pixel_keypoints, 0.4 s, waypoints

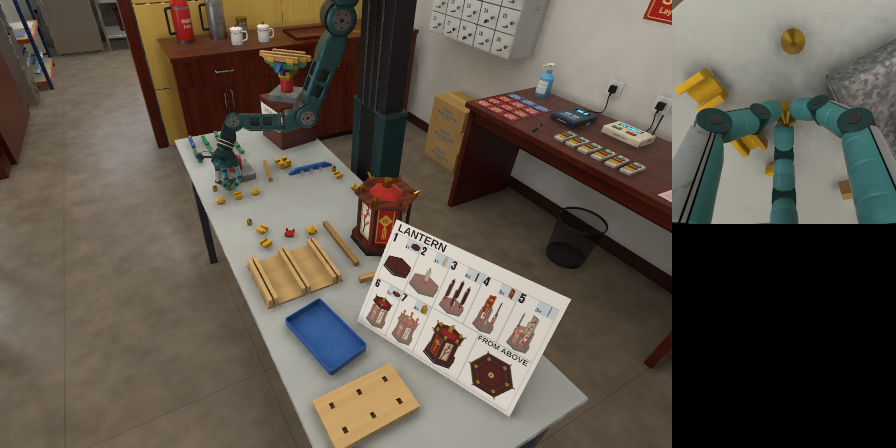R -413 -150 1554, -3 78 62, 53 -52 67, 11, tips 0 -11 152, 13 7 152, -13 8 152. Base. Camera 896, 2 -78 -62

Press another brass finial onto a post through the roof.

R400385458404429463407426459t500519489i475486483m524486483 B500500500
